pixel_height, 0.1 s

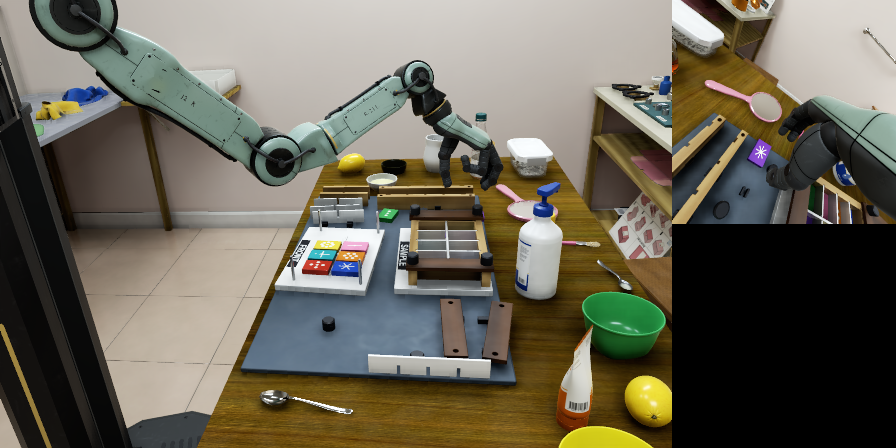R 264 466 1173, -2 100 0, 99 2 -15, 62, tips 19 15 149, 31 97 150, 8 97 150, -13 49 80. Base. Camera 577, -3 43 90, 100 7 0

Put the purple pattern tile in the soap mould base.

R471186089501500497501t500500500i500500500m500500500r500500499 B500500500
